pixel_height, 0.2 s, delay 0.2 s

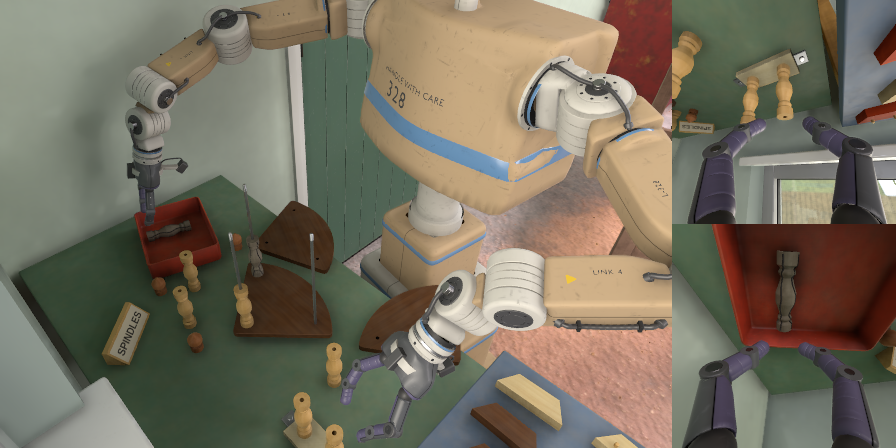R -442 718 859, -23 97 -11, 44 0 -90, 34, tips 0 -26 146, 0 25 146. L 30 659 341, -60 77 -24, 37 0 -93, 42, tips 0 30 146, 0 -29 147. Base. Camera 802, 0 66 75, 100 0 0

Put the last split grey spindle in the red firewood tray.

R145211090500500500499t500501500i500500500 L355413143t500500500i500501500 B500500500
